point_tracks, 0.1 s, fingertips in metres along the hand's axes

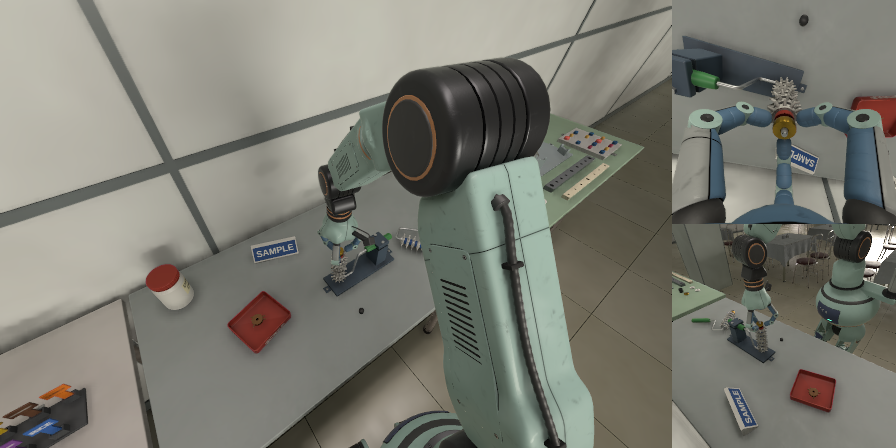R 8 80 754, 0 69 72, -94 26 -24, 31, tips 0 -23 132, 20 12 133, -20 12 133. Base. Camera 755, 0 -69 -73
0: (338.2, 221.8, 0.667)
1: (346.5, 249.3, 0.760)
2: (329.4, 254.6, 0.748)
3 thumb: (0.000, -0.023, 0.132)
4 index: (0.020, 0.012, 0.133)
5 middle: (-0.020, 0.012, 0.133)
base: (0.000, 0.000, 0.000)

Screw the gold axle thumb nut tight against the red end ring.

0: (338.3, 221.7, 0.667)
1: (343.8, 246.4, 0.767)
2: (332.2, 257.6, 0.740)
4 index: (0.021, 0.012, 0.132)
5 middle: (-0.020, 0.011, 0.133)
